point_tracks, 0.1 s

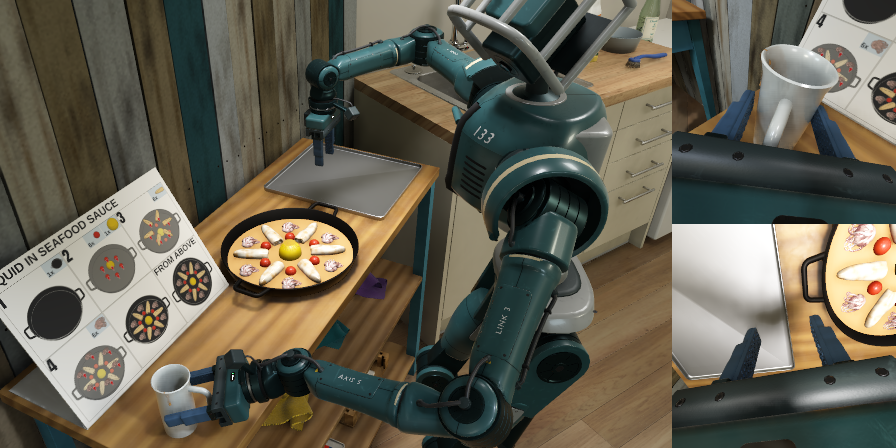R -29 -173 1525, 2 83 56, -37 53 -77, 57. L -263 292 1007, -96 25 9, -7 -57 82, 65. Base. Camera 871, -1 -83 -56
0: (322.1, 109.3, 1.458)
1: (329.2, 147.3, 1.555)
2: (317.4, 160.9, 1.495)
10: (244.8, 383.3, 0.996)
11: (179.3, 379.6, 1.042)
12: (172.1, 421.4, 0.972)
base: (0.000, 0.000, 0.000)

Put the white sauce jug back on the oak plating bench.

0: (322.1, 109.3, 1.457)
1: (329.3, 147.3, 1.554)
2: (317.4, 160.9, 1.495)
10: (244.8, 383.1, 0.997)
11: (180.3, 374.6, 1.051)
12: (171.2, 427.0, 0.964)
